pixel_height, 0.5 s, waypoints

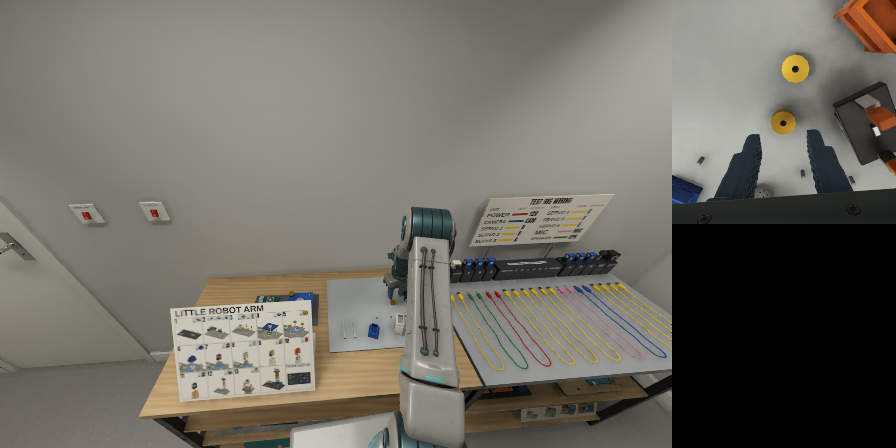R 250 785 607, 0 100 0, 95 0 31, 37. Base. Camera 857, 0 57 82, 100 0 0

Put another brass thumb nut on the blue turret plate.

R392301024 B500500500
